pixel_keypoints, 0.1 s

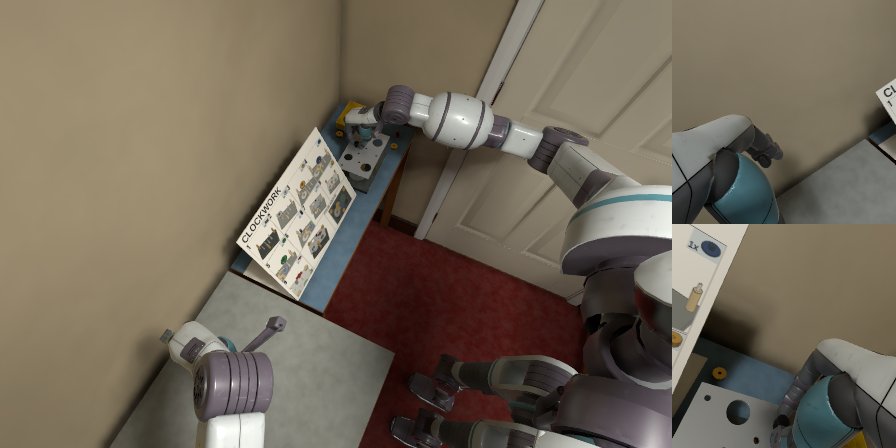R 70 -278 1274, -1 48 88, -76 -57 30, 3, tips 21 41 153, 24 73 155, 9 56 78. L -228 248 712, -2 48 88, 88 42 -21, 119, tips 21 14 152, 30 -130 154, 6 -130 154. Base. Camera 1897, 2 -48 -88

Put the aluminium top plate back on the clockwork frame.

R522338504521378504518376502t502515495i502486495m500500500 L360674500t500500500i500500500m500500500 B500500500
